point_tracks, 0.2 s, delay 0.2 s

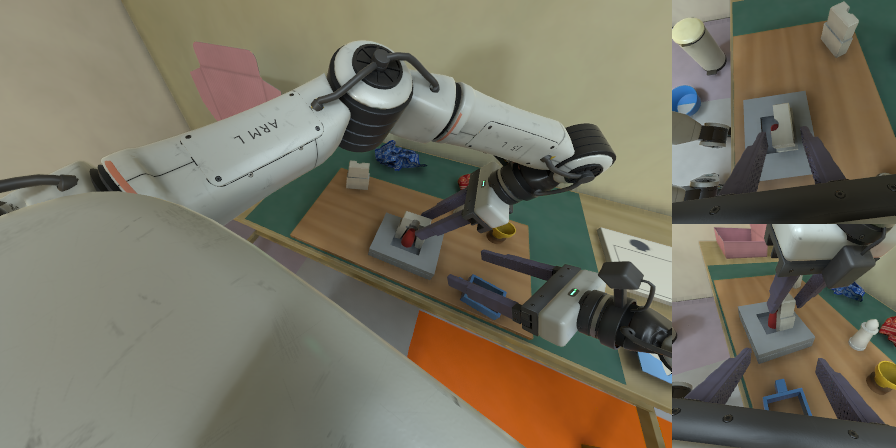R 280 92 462, -44 -18 88, 84 -42 33, 97. L 205 1 514, -45 37 81, 44 -70 56, 50. Base. Camera 510, 0 -62 -79
0: (544.6, 294.5, 0.356)
1: (452.1, 282.2, 0.442)
2: (488.4, 254.4, 0.481)
10: (474.7, 199.9, 0.416)
11: (427.9, 213.3, 0.533)
12: (421.1, 234.7, 0.494)
base: (0.000, 0.000, 0.000)

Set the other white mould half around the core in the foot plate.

0: (544.7, 294.6, 0.356)
1: (452.2, 282.2, 0.442)
2: (488.5, 254.4, 0.481)
10: (483.6, 178.5, 0.366)
11: (440.4, 193.9, 0.498)
12: (419.4, 224.5, 0.443)
